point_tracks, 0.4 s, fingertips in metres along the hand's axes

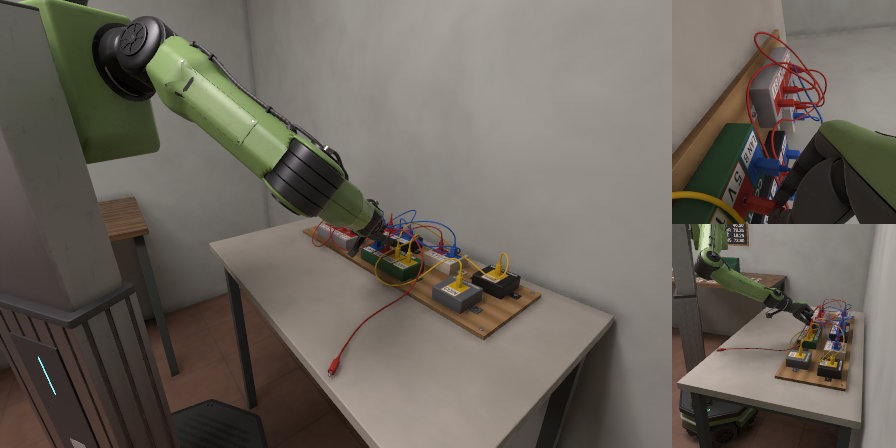R 145 44 912, 70 44 57, -43 -38 82, 0, tips 14 34 124, 16 54 126, 7 44 70, -10 40 62. Base. Camera 1258, -2 -93 -36
0: (357.7, 219.9, 0.844)
1: (387.0, 239.6, 0.904)
2: (383.2, 236.7, 0.921)
3 thumb: (0.014, 0.034, 0.124)
4 index: (0.016, 0.054, 0.126)
5 middle: (0.007, 0.044, 0.070)
6 ring: (-0.010, 0.040, 0.062)
base: (0.000, 0.000, 0.000)

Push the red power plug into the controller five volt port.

0: (358.0, 221.1, 0.844)
1: (387.4, 241.1, 0.903)
2: (383.6, 238.2, 0.919)
3 thumb: (0.016, 0.040, 0.122)
4 index: (0.017, 0.046, 0.123)
5 middle: (0.007, 0.044, 0.069)
6 ring: (-0.010, 0.041, 0.061)
